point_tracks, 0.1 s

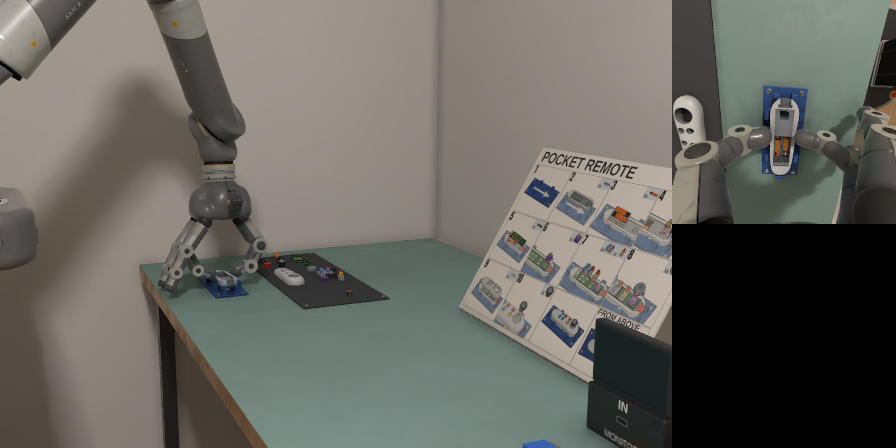R -206 95 1532, 3 100 8, -92 6 -38, 27, tips 0 -27 158, 30 102 173, 0 23 160, -30 102 173. Camera 404, -1 -98 -19
0: (219.6, 209.6, 1.523)
1: (234.9, 274.0, 1.541)
2: (209.9, 276.2, 1.524)
3: (0.000, -0.027, 0.158)
4: (0.030, 0.102, 0.173)
5: (0.000, 0.023, 0.160)
6: (-0.030, 0.102, 0.173)

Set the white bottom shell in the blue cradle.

0: (219.6, 209.7, 1.523)
1: (236.7, 274.0, 1.543)
2: (208.0, 276.5, 1.522)
3: (0.000, -0.030, 0.158)
4: (0.030, 0.104, 0.172)
5: (0.000, 0.027, 0.161)
6: (-0.030, 0.104, 0.171)
